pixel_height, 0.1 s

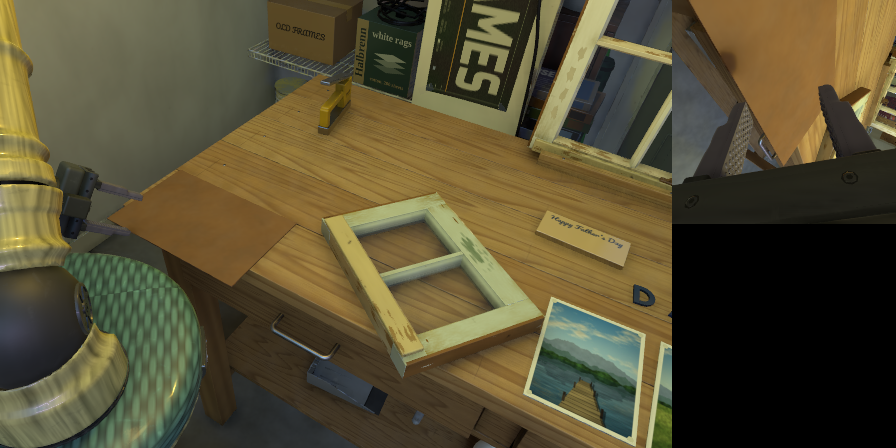R -332 573 643, 71 59 39, 32 -76 57, 55. Camera 632, 3 67 74, 100 -5 0

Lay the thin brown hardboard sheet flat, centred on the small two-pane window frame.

R129224032505508492500
